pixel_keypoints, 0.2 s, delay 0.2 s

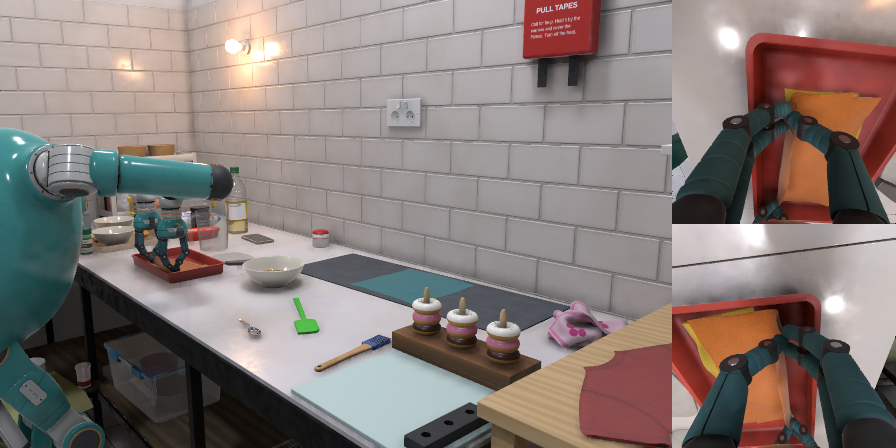R -486 126 1755, 0 98 20, -81 12 -58, 0, tips 0 -4 146, 12 6 148, -12 5 148. L -607 103 1903, 1 98 19, 76 -13 64, 0, tips 0 11 145, 12 0 145, -12 0 147. Base. Camera 1246, -2 -98 -19

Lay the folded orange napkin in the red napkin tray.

R336506500t500514492i500487494m500487493 L311495499t500489495i500507497m500510495 B500500500
